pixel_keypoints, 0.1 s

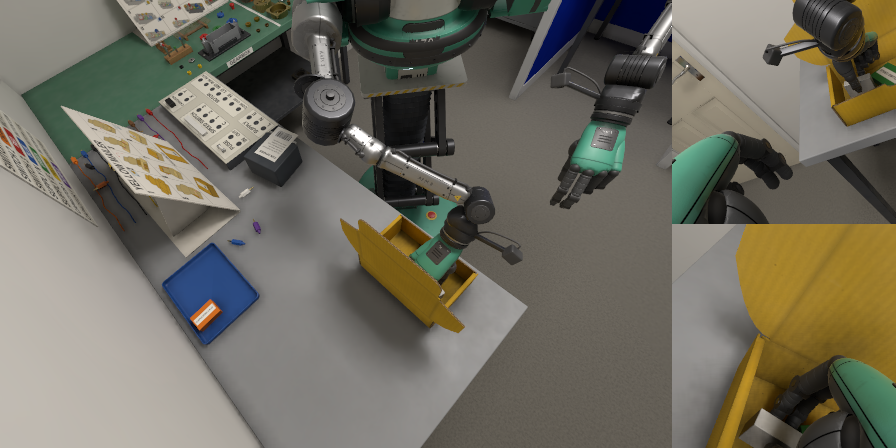R 218 139 726, 18 56 81, -83 53 -18, 12, tips 15 33 124, 23 60 125, 6 60 125, -10 41 57, -22 41 52. L 460 -73 660, 6 60 80, 45 -73 52, 60, tips 15 -9 124, 24 -84 125, 6 -84 125, -10 -40 66, -22 -39 60. Base. Camera 1559, -12 -48 -87

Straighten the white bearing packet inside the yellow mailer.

R599552500602583501589598500t500499500i500501500m500501500r500499501l501499500 L757375500725427498721464502t500500500i500500500m500500500r500500500l500500500 B500500500
